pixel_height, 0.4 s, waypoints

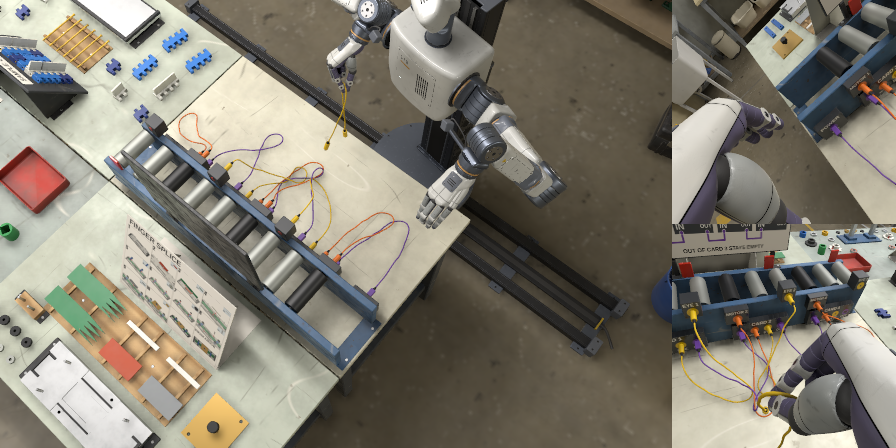R -25 1514 1031, 9 88 -47, -98 0 -19, 0, tips 14 41 124, 17 50 125, 7 45 63, -10 43 56, -22 42 51. L 206 1463 653, 0 100 0, 76 0 65, 96, tips 15 12 123, 21 -106 124, 4 -106 125, -13 -107 122, -28 -104 102. Base. Camera 1880, -3 93 38, 100 3 0

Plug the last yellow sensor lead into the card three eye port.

R344087366t502511496i502488495m500500500r500499501l500500500 L437202417 B500500500
